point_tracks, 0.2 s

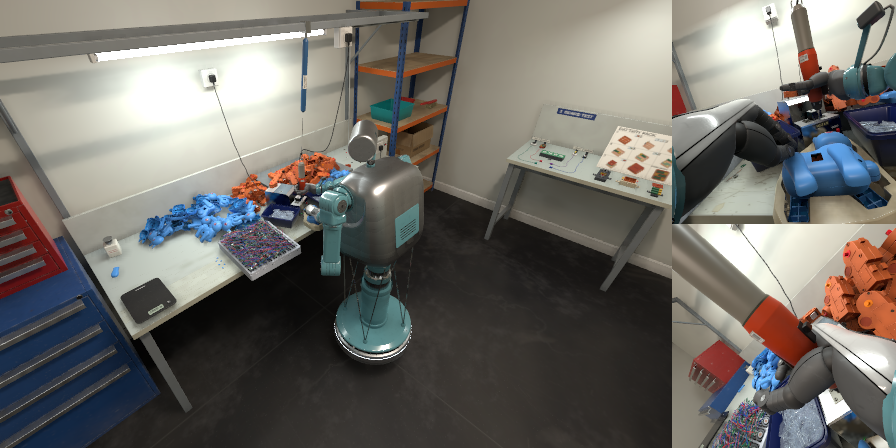R -245 -186 1863, -69 43 -58, -72 -40 56, 14, tips 25 4 123, 19 35 106, 6 31 74. L -141 -60 1829, -20 17 97, 82 57 7, 0, tips 14 -44 123, 22 -50 126, 4 -49 125. Base. Camera 1110, -1 -81 -59
0: (308.2, 183.5, 1.932)
1: (294.7, 191.9, 1.853)
2: (291.0, 189.9, 1.872)
3: (0.025, 0.004, 0.123)
4: (0.019, 0.035, 0.106)
5: (0.006, 0.031, 0.074)
10: (312.9, 207.9, 1.713)
11: (311.6, 213.4, 1.829)
12: (308.7, 211.4, 1.828)
13: (0.014, -0.044, 0.123)
14: (0.022, -0.050, 0.126)
15: (0.004, -0.049, 0.125)
base: (0.000, 0.000, 0.000)

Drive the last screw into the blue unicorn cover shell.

0: (308.0, 181.8, 1.925)
1: (294.6, 190.2, 1.846)
2: (290.6, 188.1, 1.866)
3: (0.024, 0.004, 0.123)
5: (0.006, 0.034, 0.065)
10: (312.8, 208.4, 1.715)
11: (311.6, 214.0, 1.832)
12: (308.7, 212.0, 1.831)
13: (0.016, -0.047, 0.122)
14: (0.021, -0.044, 0.123)
15: (0.004, -0.046, 0.124)
